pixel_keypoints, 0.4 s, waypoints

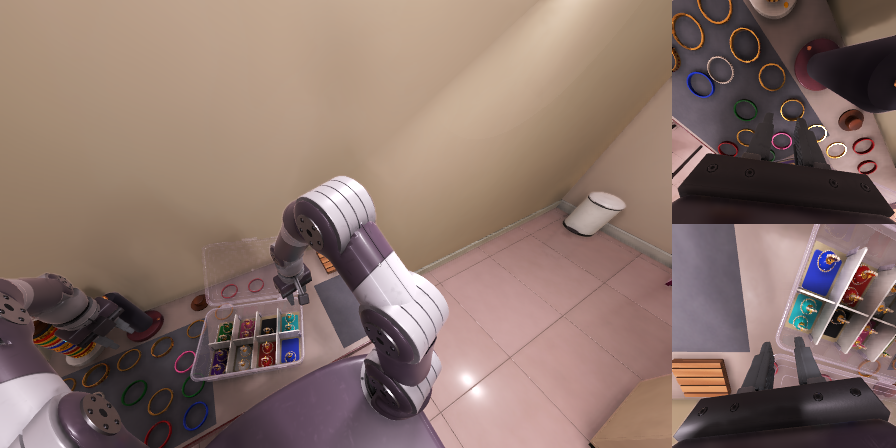R -123 225 697, -2 72 70, -78 42 -46, 30. L -574 298 594, 1 72 69, 32 -66 68, 30. Base. Camera 1618, 0 -72 -70

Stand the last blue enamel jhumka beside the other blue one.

R507560536510584537502602528 L249637500293652500275681500 B500500500
